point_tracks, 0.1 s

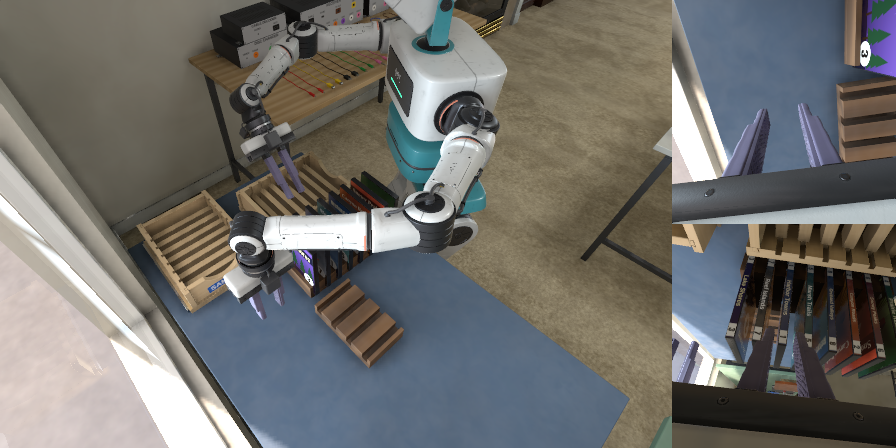R -109 -87 1007, 45 86 22, 76 -50 41, 25. L -145 182 848, 1 64 77, 75 -51 42, 38. Base. Camera 1693, -1 -64 -77
0: (271.3, 148.6, 0.980)
1: (286.6, 194.0, 0.998)
2: (300.3, 186.0, 1.016)
10: (261.0, 275.9, 0.756)
11: (280.1, 297.2, 0.860)
12: (258.6, 313.0, 0.835)
base: (0.000, 0.000, 0.000)

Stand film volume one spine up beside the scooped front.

0: (273.8, 152.4, 0.983)
1: (288.7, 197.7, 1.000)
2: (302.5, 189.8, 1.019)
